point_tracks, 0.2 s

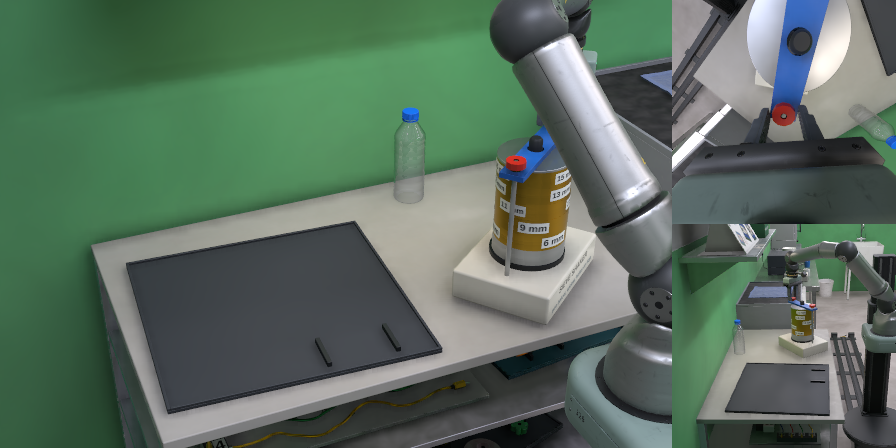R 379 -181 1752, 2 86 51, -97 -12 23, 41. Camera 1761, -2 -86 -51
0: (562.0, 52.3, 1.691)
1: (573.0, 119.7, 1.745)
2: (537.2, 116.4, 1.759)

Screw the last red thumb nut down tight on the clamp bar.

0: (562.0, 52.2, 1.691)
1: (573.1, 118.6, 1.749)
2: (537.2, 117.3, 1.756)
